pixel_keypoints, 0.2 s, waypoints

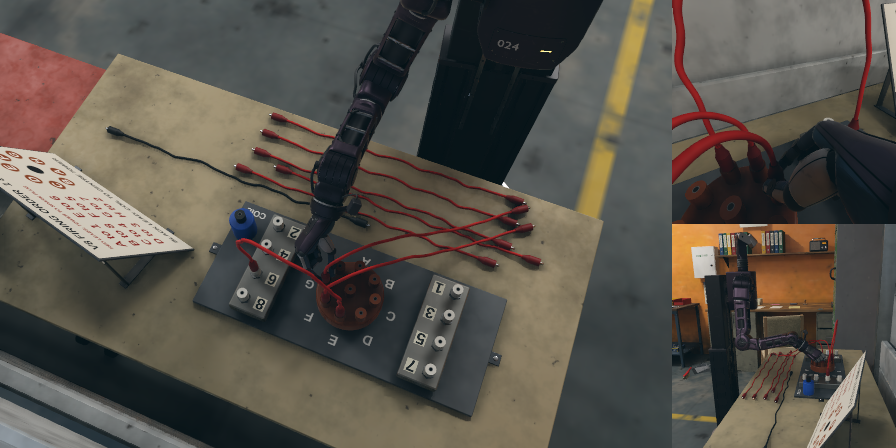R -22 97 1137, 33 85 41, -90 42 -13, 6, tips 17 27 104, 15 53 106, 6 38 53, -9 36 47, -18 35 43. Base. Camera 1178, -1 -41 -91

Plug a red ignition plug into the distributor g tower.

R465494499495568500480578499t500496500i499505500m500500501r500500500l501499501 B500500500
